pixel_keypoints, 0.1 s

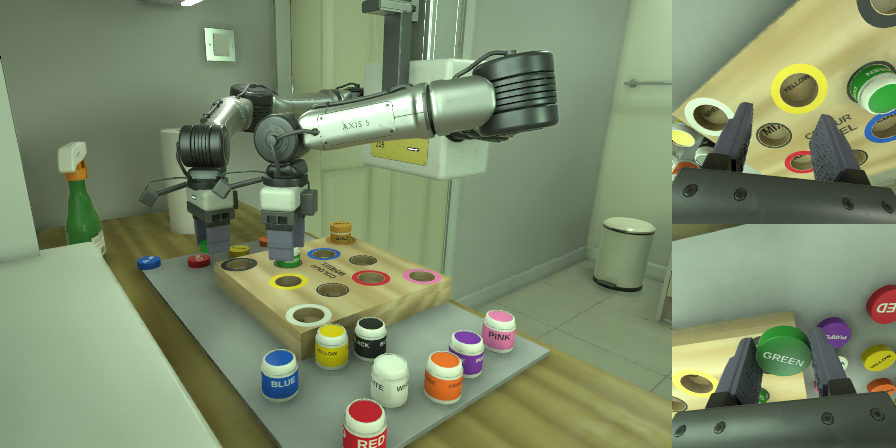R -226 32 807, -1 96 29, -60 -24 77, 45. L -79 35 715, -1 96 29, 19 -29 94, 54. Base. Camera 366, 1 -96 -29

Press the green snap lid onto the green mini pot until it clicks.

R390421499401524504388513495 L447442427455545435443572427
